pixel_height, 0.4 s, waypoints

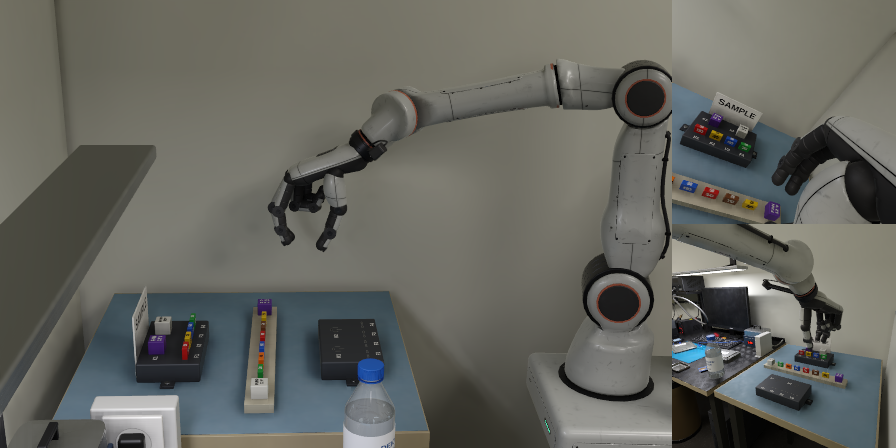R -51 531 1521, -14 99 -5, -97 -13 20, 44, tips 21 34 177, 34 99 178, 9 99 178, -14 57 94, -30 56 84. Camera 734, 0 31 95, 100 -1 0

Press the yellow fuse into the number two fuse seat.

R302248177507474485500t500500500i500500500m500500499r500500500l500500501
